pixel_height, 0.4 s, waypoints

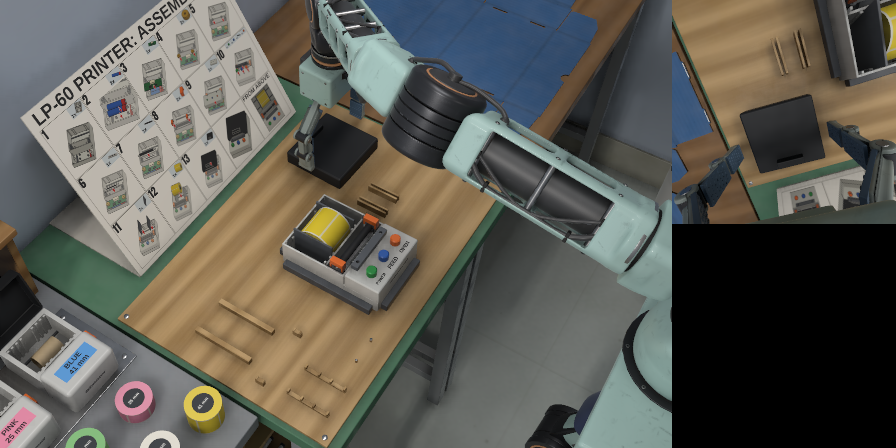R -5 1056 990, 0 100 0, -58 0 -82, 132. Base. Camera 1093, 0 79 61, 100 0 0

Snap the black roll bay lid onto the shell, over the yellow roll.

R332146017
